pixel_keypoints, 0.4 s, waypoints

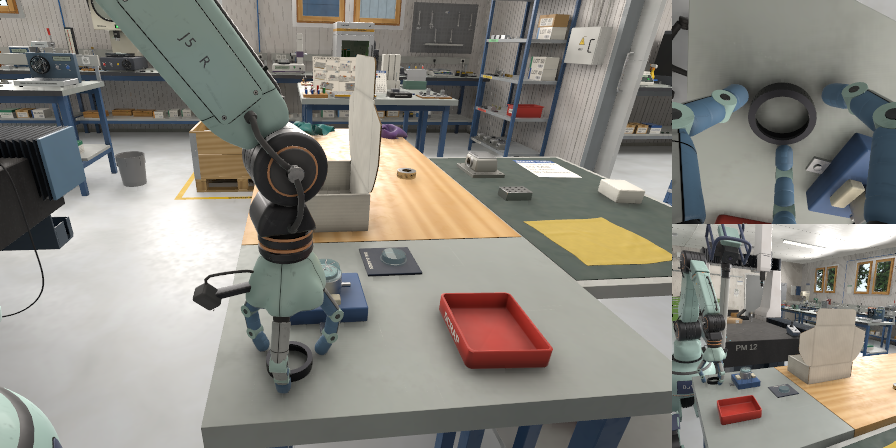R -59 166 506, -3 91 41, 5 -41 91, 70, tips 0 -42 147, 38 22 146, -38 22 146. Base. Camera 376, 2 -91 -41

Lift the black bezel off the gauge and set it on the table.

R447544481445713479458635489t500500500i501502502m497502501 B500500500
